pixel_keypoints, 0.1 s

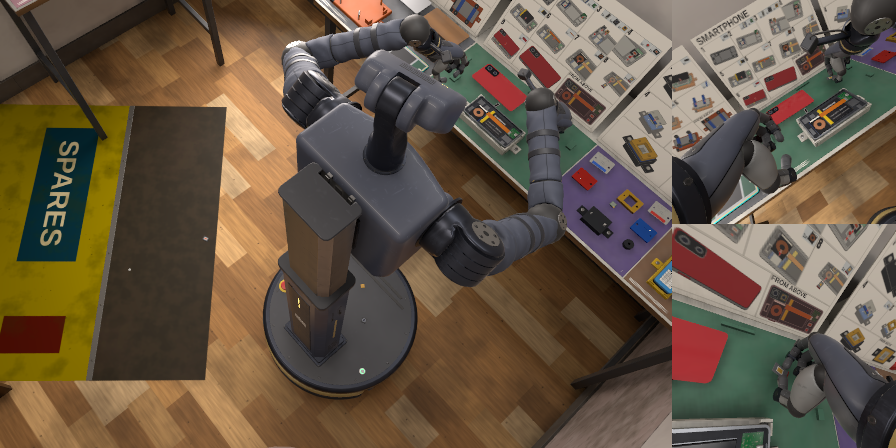R 582 -275 1603, -6 36 93, 93 -32 18, 3, tips 18 33 106, 19 59 108, 7 43 69, -10 41 62, -21 40 56. L 305 -387 1534, 10 59 80, -85 47 -24, 11, tips 17 -28 106, 18 -66 107, 6 -43 74, -10 -40 66, -21 -39 60. Base. Camera 2164, 4 -40 -92

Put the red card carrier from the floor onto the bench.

R720324510701359510705357509t500501499i500497498m500500501r500500500l500500500 L614229500606289499617280500t500500500i500500500m500500500r500500500l500500500 B500500500
